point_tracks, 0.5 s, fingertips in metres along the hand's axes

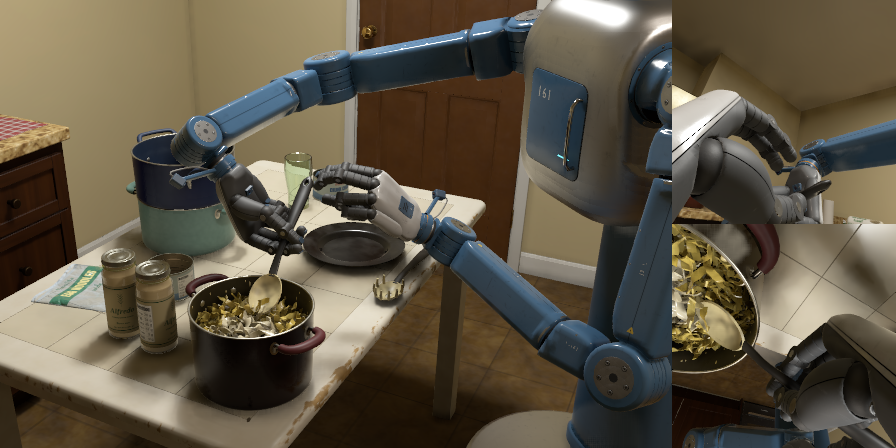R -77 26 1475, 86 34 -37, -1 74 67, 0, tips 23 75 171, 35 81 179, 7 59 171, -15 61 79, -32 60 72. L -17 -69 1534, -95 -8 30, 21 55 81, 40, tips 21 -36 177, 34 -97 178, 9 -98 178, -14 -57 93, -30 -56 84. Camera 848, 1 -91 -41
0: (245.3, 215.5, 1.519)
1: (295.6, 232.6, 1.469)
2: (295.9, 240.1, 1.482)
3 thumb: (0.023, 0.075, 0.171)
4 index: (0.035, 0.081, 0.179)
5 middle: (0.007, 0.059, 0.171)
6 ring: (-0.015, 0.061, 0.079)
7 little: (-0.032, 0.060, 0.072)
10: (383.9, 193.1, 1.499)
11: (329.6, 197.8, 1.558)
12: (323.2, 180.3, 1.510)
13 thumb: (0.021, -0.036, 0.177)
14 index: (0.034, -0.097, 0.178)
15 middle: (0.009, -0.098, 0.178)
16 ring: (-0.014, -0.057, 0.093)
17 little: (-0.030, -0.056, 0.084)

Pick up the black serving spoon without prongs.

0: (245.3, 215.3, 1.519)
1: (295.6, 232.5, 1.469)
2: (295.9, 240.0, 1.482)
3 thumb: (0.023, 0.078, 0.170)
4 index: (0.032, 0.070, 0.174)
5 middle: (0.008, 0.064, 0.173)
6 ring: (-0.015, 0.062, 0.078)
7 little: (-0.031, 0.060, 0.072)
10: (376.9, 192.4, 1.504)
11: (323.2, 197.4, 1.564)
12: (316.5, 180.0, 1.516)
13 thumb: (0.022, -0.036, 0.176)
17 little: (-0.030, -0.056, 0.085)
